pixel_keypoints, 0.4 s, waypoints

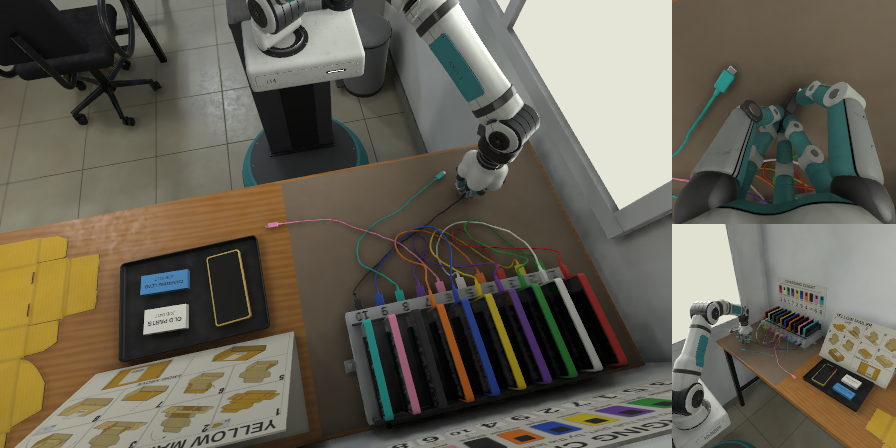R 329 -82 851, 5 36 93, 49 80 -34, 0, tips 0 -13 146, 36 -12 146, 4 -1 148, -4 7 151, -6 -4 150. Base. Camera 1599, -2 -39 -92

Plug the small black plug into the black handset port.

R644411450630433461637447460t500508496i490504497m489491492r511484490l517507490 B500500500
